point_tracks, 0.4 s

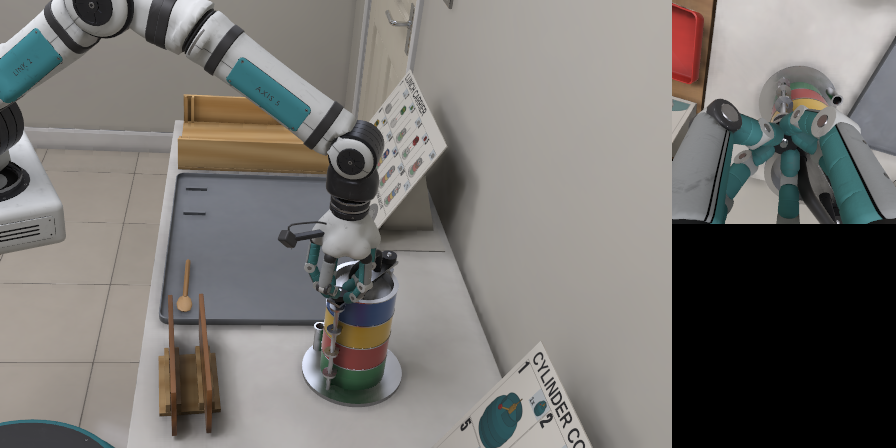R 5 105 1291, -10 84 54, 48 -43 76, 17, tips 0 -14 137, 13 -10 145, 17 0 141, -5 17 145, -18 -2 146. Base. Camera 997, 9 -84 -53
0: (346.1, 226.1, 1.227)
1: (332.7, 294.8, 1.277)
2: (343.7, 283.4, 1.305)
3: (0.000, -0.014, 0.137)
4: (0.013, -0.010, 0.145)
5: (0.017, 0.000, 0.141)
6: (-0.005, 0.017, 0.145)
7: (-0.018, -0.002, 0.146)
base: (0.000, 0.000, 0.000)

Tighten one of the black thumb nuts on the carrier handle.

0: (346.0, 232.0, 1.234)
1: (330.6, 298.8, 1.287)
2: (345.7, 289.4, 1.311)
3: (0.000, -0.002, 0.131)
4: (-0.022, 0.008, 0.110)
5: (-0.013, -0.018, 0.111)
6: (0.014, -0.019, 0.110)
7: (0.024, 0.005, 0.109)
